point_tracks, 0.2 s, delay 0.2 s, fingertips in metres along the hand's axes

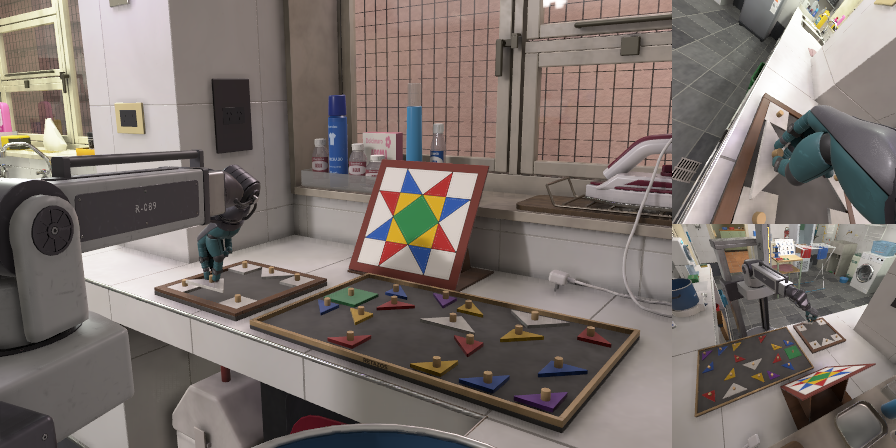R -263 109 1295, 3 98 21, -59 -15 79, 4, tips 15 39 122, 24 61 122, 6 53 122, -8 30 70, -17 31 63. Base. Camera 1307, -3 -98 -21
0: (208.6, 219.0, 1.270)
1: (215.1, 274.8, 1.286)
2: (210.3, 272.4, 1.305)
3 thumb: (0.015, 0.039, 0.122)
4 index: (0.024, 0.061, 0.122)
5 middle: (0.006, 0.053, 0.122)
6 ring: (-0.008, 0.030, 0.070)
7 little: (-0.017, 0.031, 0.063)
base: (0.000, 0.000, 0.000)

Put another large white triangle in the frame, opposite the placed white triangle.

0: (203.9, 221.3, 1.283)
1: (210.0, 276.3, 1.301)
2: (206.0, 274.2, 1.316)
3 thumb: (0.016, 0.043, 0.120)
4 index: (0.023, 0.057, 0.121)
6 ring: (-0.008, 0.030, 0.069)
7 little: (-0.017, 0.031, 0.064)
